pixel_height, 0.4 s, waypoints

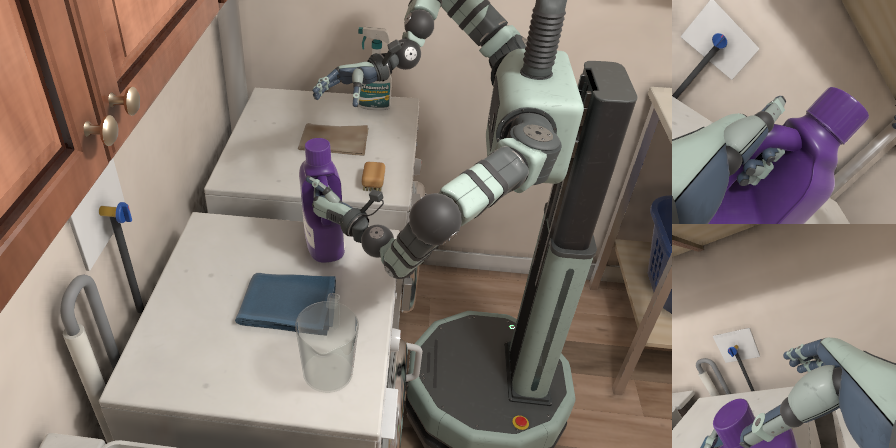R -2 711 1308, -42 41 -81, -90 -8 43, 81, tips 13 -10 103, 18 89 104, 3 90 105, -11 90 102. L -27 869 1199, -10 -13 99, 99 3 11, 0, tips 54 -80 67, 19 -33 61, 5 -29 51, -9 -31 54. Camera 1068, 0 64 77, 100 0 0

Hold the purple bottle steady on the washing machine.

R325123309467510512500t500500500 L324182196502500502500t499499500i500500493m499497494r500498494
